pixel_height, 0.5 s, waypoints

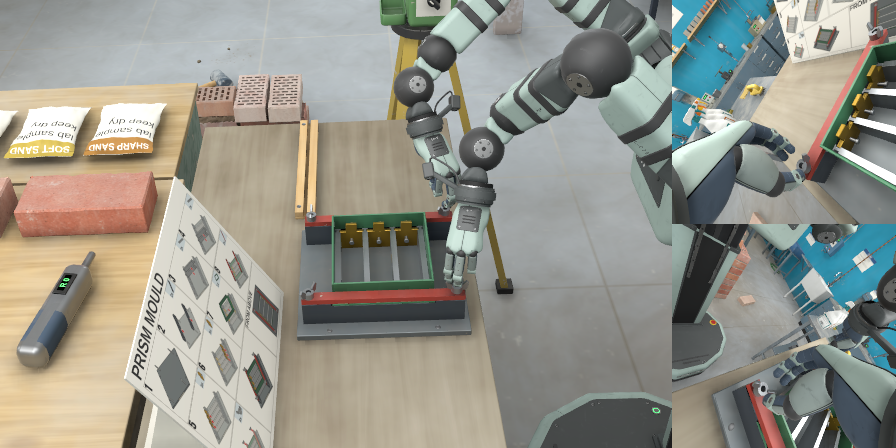R 148 955 1262, 0 100 -1, 40 0 -92, 22, tips 13 22 105, 20 56 105, 5 57 105, -8 33 56. L 150 957 1059, -1 100 2, 28 -1 96, 22, tips 13 -22 104, 20 -56 106, 6 -57 105, -8 -33 56. Base. Camera 1065, -3 63 78, 100 5 0

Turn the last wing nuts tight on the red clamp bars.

R443201095501496500498t500501500i500499500m501500499r500500499 L456278094500501500499t500500500i500501499m500501500r500500499 B500500500
